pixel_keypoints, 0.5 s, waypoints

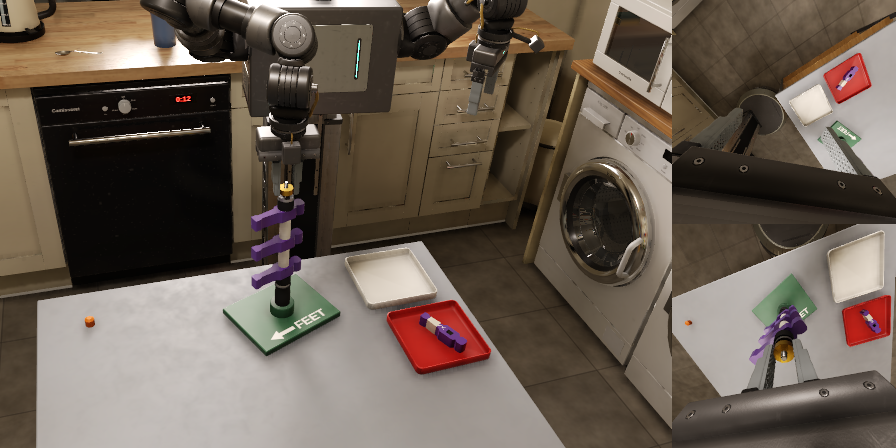R -94 -69 1315, -7 81 59, 97 -8 23, 25. L 307 -266 1467, -7 81 59, -44 50 -74, 110. Camera 1050, 7 -81 -58

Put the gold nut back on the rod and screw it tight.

R453361500435446499466443501 L655230500
